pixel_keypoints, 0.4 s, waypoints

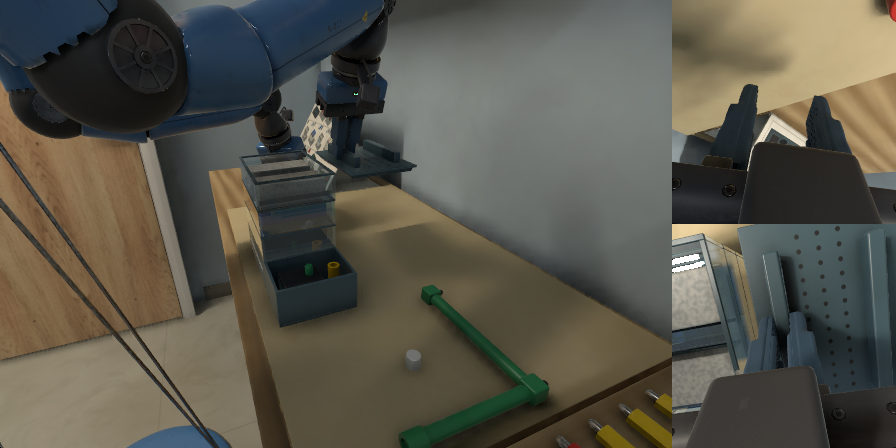R 12 -128 581, -11 71 70, 93 -17 32, 11. L -102 -98 824, 19 65 73, -92 -15 37, 42. Base. Camera 347, -2 -91 -42

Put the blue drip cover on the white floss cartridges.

R468224412459348427471346422 L442377499 B500500500
